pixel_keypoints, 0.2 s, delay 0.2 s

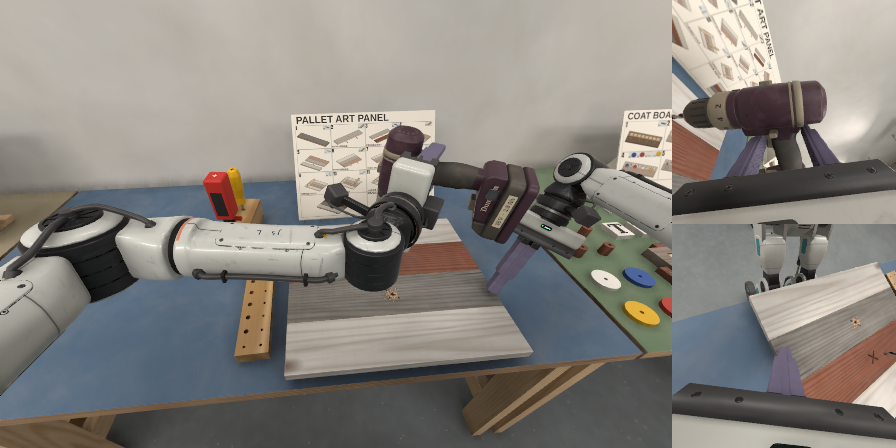R 333 131 565, -41 85 33, -85 -49 21, 0. L 166 -98 470, 49 -51 71, 6 -79 -61, 59. Base. Head 0 40. Camera 516, 0 -77 -64

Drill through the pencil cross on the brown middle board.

R691522503659597504650589504 L573457493600383499589439487 B500500500 E500500
